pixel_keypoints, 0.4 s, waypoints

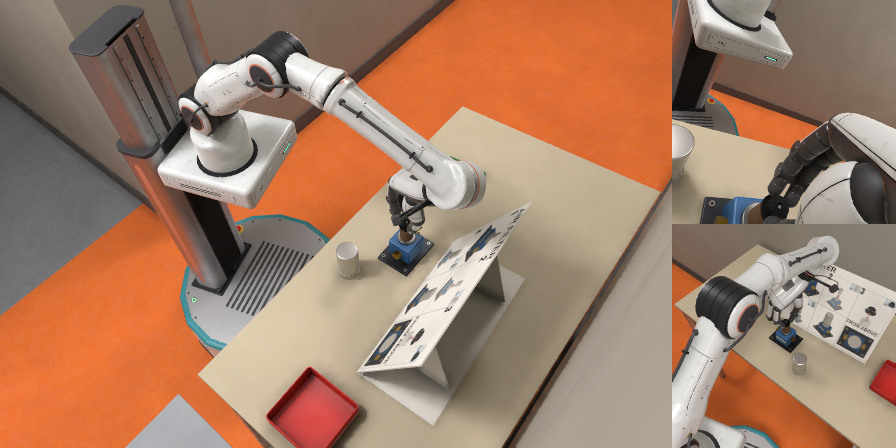R 167 -6 1206, 9 59 80, -40 -72 57, 21, tips 21 46 176, 34 88 178, 8 88 177, -14 58 88, -30 56 80. Base. Camera 1103, -9 -60 -80

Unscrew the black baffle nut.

R571446504575497510565493496t501507499i499497500m500496499r499500501l500500500 B500500500
